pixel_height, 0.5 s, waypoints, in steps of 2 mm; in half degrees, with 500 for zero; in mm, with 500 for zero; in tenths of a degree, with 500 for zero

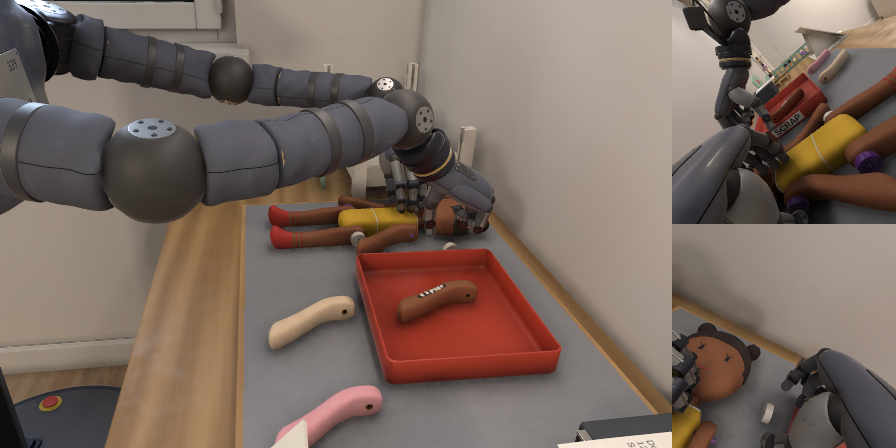R 183 375 720, -3 97 23, 99 0 11, 32, tips 15 14 124, 15 79 125, 6 44 74, -10 40 66, -21 39 59. L 116 395 848, 9 93 -36, -14 37 92, 55, tips 15 -12 124, 21 -82 126, 4 -82 126, -13 -83 121, -27 -85 109. Base. Camera 1217, 1 46 89, 100 -2 0

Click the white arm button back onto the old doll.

R455228420501495500499t500502500i500498500m500501500r500500500l500500500 L397206408502500501499t500500500i499502500m501501501r500501500l500500501 B500500500
